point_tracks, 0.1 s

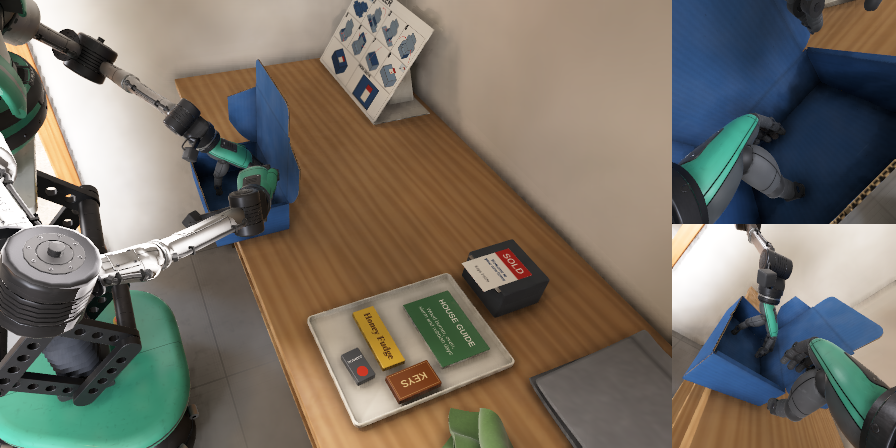R -155 -46 1042, 12 33 93, -18 -92 35, 56, tips 15 12 124, 21 84 125, 4 82 125, -13 85 122, -27 86 109. L -232 -84 1220, -4 72 69, -99 7 -14, 82, tips 16 1 124, 21 -96 126, 4 -97 124, -13 -97 121, -28 -97 106. Base. Camera 1573, 5 -72 -69
0: (242.5, 176.0, 0.929)
1: (261.9, 217.6, 1.028)
2: (257.1, 184.0, 1.055)
3: (0.015, 0.012, 0.124)
4: (0.021, 0.084, 0.125)
5: (0.004, 0.082, 0.125)
6: (-0.013, 0.085, 0.122)
7: (-0.027, 0.086, 0.109)
10: (234.0, 147.0, 1.138)
11: (217.0, 189.6, 1.214)
12: (260.2, 187.0, 1.227)
13: (0.016, 0.001, 0.124)
14: (0.021, -0.096, 0.126)
15: (0.004, -0.097, 0.124)
16: (-0.013, -0.097, 0.121)
17: (-0.028, -0.097, 0.106)
base: (0.000, 0.000, 0.000)

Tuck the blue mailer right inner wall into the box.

0: (248.6, 179.7, 0.919)
1: (261.4, 220.9, 1.021)
2: (261.9, 184.7, 1.046)
3: (0.015, 0.010, 0.124)
5: (0.004, 0.083, 0.125)
6: (-0.013, 0.084, 0.122)
10: (233.0, 153.0, 1.151)
11: (215.4, 194.4, 1.227)
12: (258.2, 192.3, 1.242)
13: (0.015, 0.001, 0.125)
15: (0.004, -0.096, 0.125)
17: (-0.028, -0.098, 0.106)
